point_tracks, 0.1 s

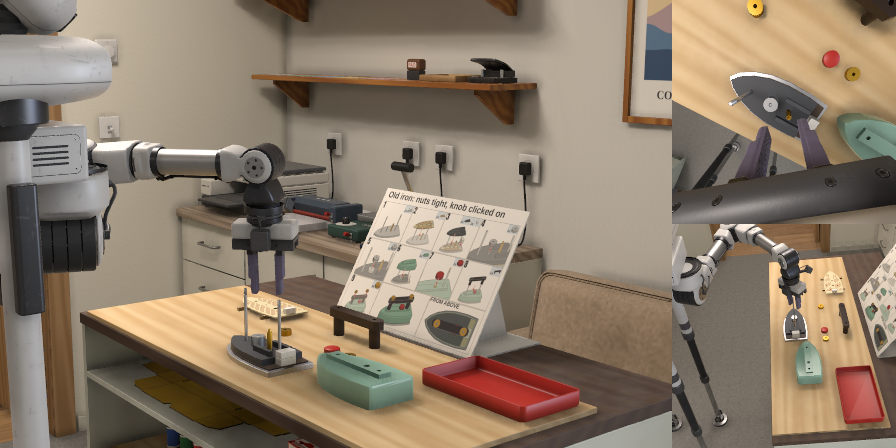R -123 112 1865, 2 97 24, 99 2 -17, 34. Base. Camera 580, 0 -99 -17
0: (263.8, 220.5, 1.836)
1: (251.9, 285.1, 1.870)
2: (280.9, 286.0, 1.860)
base: (0.000, 0.000, 0.000)

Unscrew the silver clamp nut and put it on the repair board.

0: (254.9, 239.2, 1.856)
1: (244.5, 301.9, 1.894)
2: (272.1, 304.0, 1.879)
